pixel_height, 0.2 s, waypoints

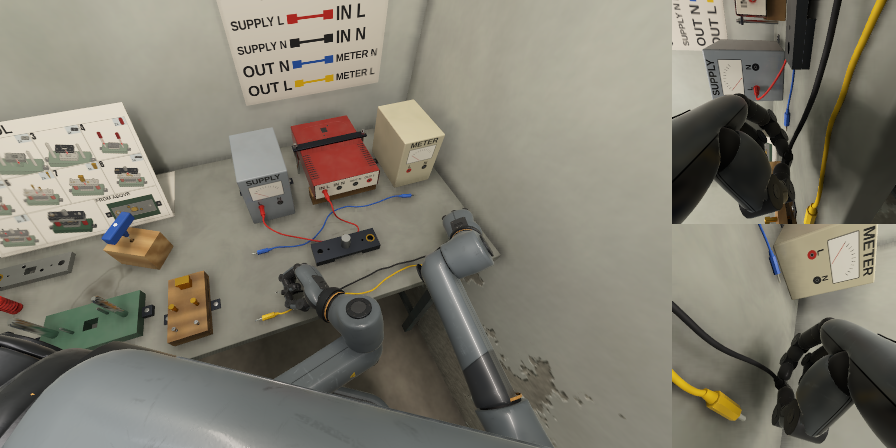R 327 607 391, 57 80 19, -15 -12 98, 0, tips 16 34 107, 25 56 109, 6 44 71, -13 41 63. L -114 602 238, -78 63 -3, 17 17 -97, 0, tips 15 -35 108, 25 -56 110, 6 -44 68, -13 -40 60. Base. Head 12 55. Camera 634, 0 82 58, 100 0 0

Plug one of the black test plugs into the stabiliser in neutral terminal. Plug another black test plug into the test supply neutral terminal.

R461234029500500500500t503509496i499491494m500500497r500500497 L285290033500500500501t504490495i499510494m500500497r500500498 B500500500 E500500
